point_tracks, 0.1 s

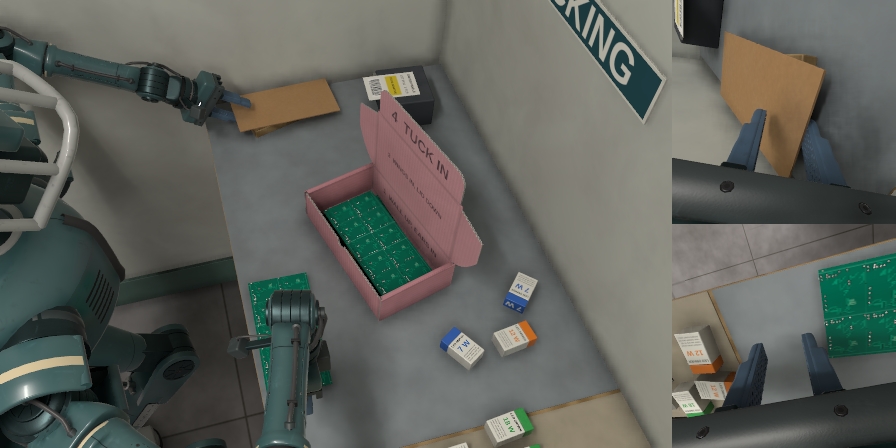R -51 269 1046, 3 72 70, -23 -67 70, 35. L -214 -255 1498, 78 15 61, -55 64 54, 35. Base. Camera 1821, -1 -61 -80
0: (296.6, 350.2, 0.962)
1: (305.6, 410.3, 1.027)
2: (298.8, 380.3, 1.065)
10: (190.6, 94.6, 1.424)
11: (233.6, 118.0, 1.512)
12: (245.1, 100.0, 1.483)
base: (0.000, 0.000, 0.000)

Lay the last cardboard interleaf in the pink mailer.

0: (296.5, 350.2, 0.962)
1: (305.4, 410.4, 1.027)
2: (298.7, 380.3, 1.065)
10: (190.1, 87.2, 1.410)
11: (235.4, 109.2, 1.496)
12: (245.9, 90.5, 1.464)
